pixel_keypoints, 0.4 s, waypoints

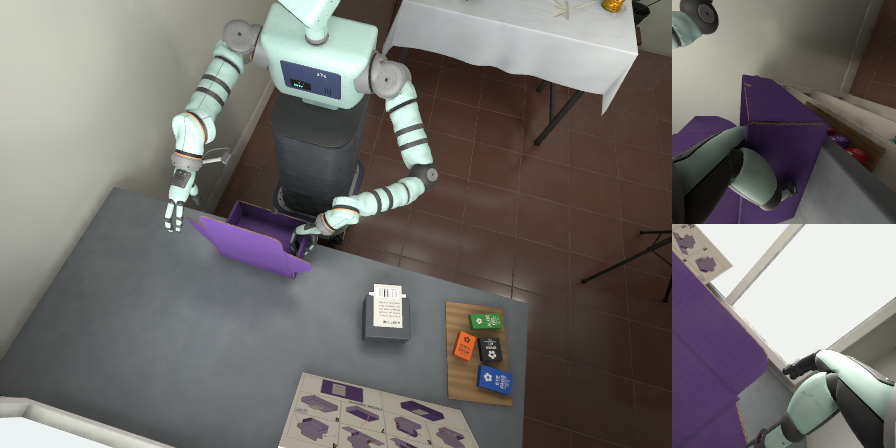R -352 -21 880, -15 68 72, -27 67 -69, 81, tips 12 -10 103, 18 86 105, 3 90 105. L -103 80 1113, -22 84 49, 96 28 -5, 3, tips 6 -28 102, 16 -43 102, 1 -44 103. Base. Camera 1863, 6 -44 -90

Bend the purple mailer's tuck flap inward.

R386469500399502499379547499t500500500i500503498m500500500 L472492511467544512462542511t511466482i500516491m503510495 B500500500
